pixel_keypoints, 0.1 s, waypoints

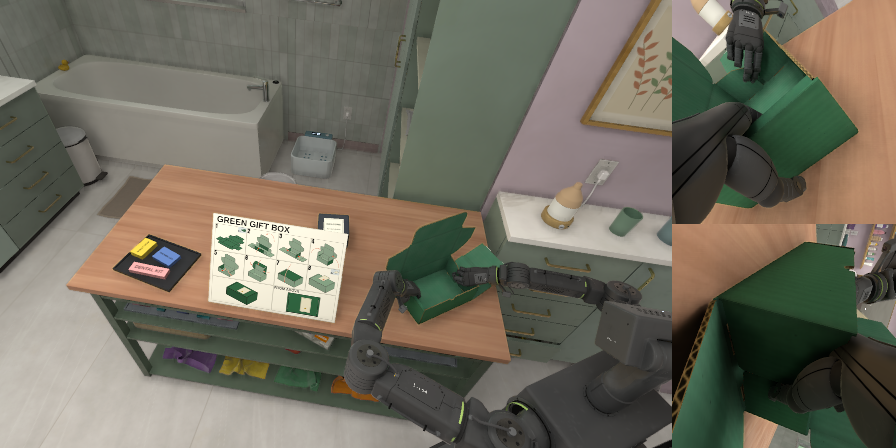R 434 183 1336, -39 -13 91, -90 26 -35, 0, tips 13 35 104, 20 45 105, 6 45 105, -9 36 47, -18 35 42. L 239 265 1248, -2 69 73, -87 35 -35, 33, tips 13 -20 104, 17 -66 105, 3 -67 105, -10 -66 102, -23 -71 92. Base. Camera 1074, 8 -71 -70

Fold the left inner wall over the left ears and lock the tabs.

R643589505621573504616576504t505533480i495484492m499485490r501499501l501499501 L576586501562623499577611502t500503500i500498499m500500500r500502500l500495499 B500500499
